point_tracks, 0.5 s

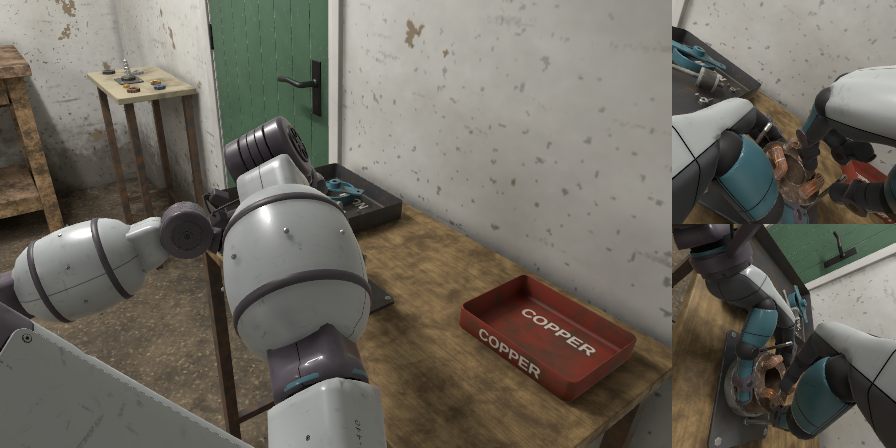R 2 43 832, 50 75 43, -6 -47 88, 10, tips 21 36 153, 23 79 155, 9 55 93. L -5 68 887, 82 56 -16, -44 42 -79, 86, tips 22 -5 154, 31 -112 155, 7 -112 154. Camera 532, 1 -88 -48
0: (296.8, 192.1, 0.780)
1: (336.7, 254.8, 0.819)
2: (335.5, 245.1, 0.846)
3: (0.021, 0.036, 0.153)
4: (0.023, 0.079, 0.155)
5: (0.009, 0.055, 0.093)
10: (276.5, 223.8, 0.906)
11: (317.7, 278.2, 0.845)
12: (345.3, 248.3, 0.929)
13: (0.022, -0.005, 0.154)
14: (0.031, -0.112, 0.155)
15: (0.007, -0.112, 0.154)

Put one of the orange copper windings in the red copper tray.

0: (298.3, 201.3, 0.787)
1: (337.8, 262.9, 0.826)
2: (336.6, 253.3, 0.852)
3: (0.021, 0.037, 0.153)
4: (0.023, 0.078, 0.155)
5: (0.009, 0.054, 0.094)
10: (277.0, 228.9, 0.912)
11: (320.0, 281.0, 0.857)
12: (343.4, 255.5, 0.929)
13: (0.025, -0.055, 0.145)
14: (0.029, -0.081, 0.153)
15: (0.006, -0.095, 0.153)
